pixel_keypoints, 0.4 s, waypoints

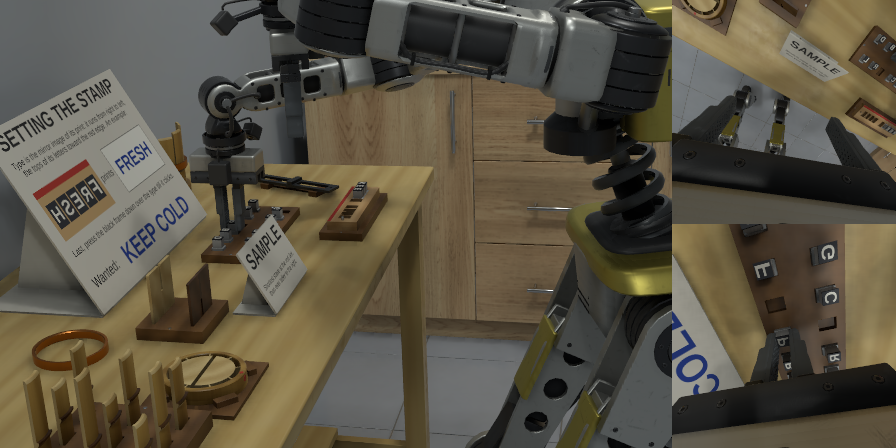R -170 -3 1833, 6 94 34, 97 3 -25, 14. L -55 -143 1483, 6 94 34, -5 -34 94, 110. Base. Camera 1427, -6 -94 -34

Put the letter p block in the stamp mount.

R406343497403449497420449498 L451203500 B499500500
